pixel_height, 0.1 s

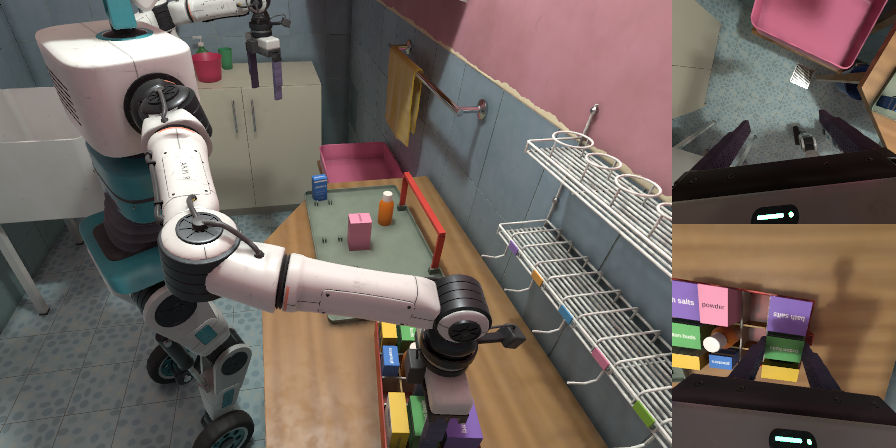R 148 614 307, 0 100 0, -2 0 -100, 62. L -220 461 1313, 0 100 0, 65 0 -76, 128. Base. Camera 687, 1 61 79, 100 -2 0

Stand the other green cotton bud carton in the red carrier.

R423418073500500500513 L265089226 B500500500
